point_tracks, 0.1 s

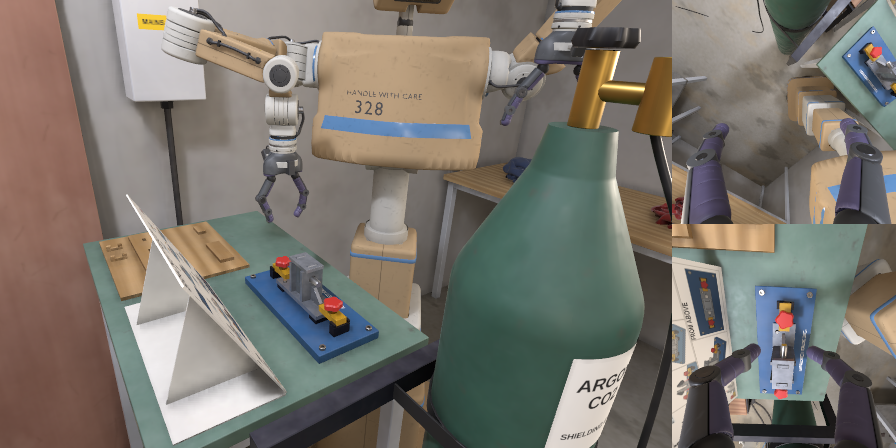R -121 -24 965, -3 92 38, 82 -19 54, 54, tips 0 -36 146, 0 35 146. L 387 -187 756, -4 92 39, -98 -11 15, 126, tips 0 75 146, 0 -74 147. Base. Camera 560, 4 -92 -39
0: (282.1, 162.0, 0.919)
1: (268.5, 215.6, 0.945)
2: (296.6, 209.9, 0.985)
3: (0.000, -0.036, 0.146)
4: (0.000, 0.035, 0.146)
10: (564.8, 48.4, 0.709)
11: (505.9, 117.2, 0.767)
12: (591.2, 122.8, 0.745)
13: (0.000, 0.075, 0.146)
14: (0.000, -0.074, 0.147)
base: (0.000, 0.000, 0.000)

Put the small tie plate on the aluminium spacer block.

0: (280.0, 161.1, 0.926)
1: (266.3, 214.2, 0.953)
2: (294.6, 208.5, 0.993)
4: (0.000, 0.035, 0.147)
10: (564.8, 48.4, 0.709)
11: (506.0, 117.2, 0.767)
12: (591.3, 122.7, 0.745)
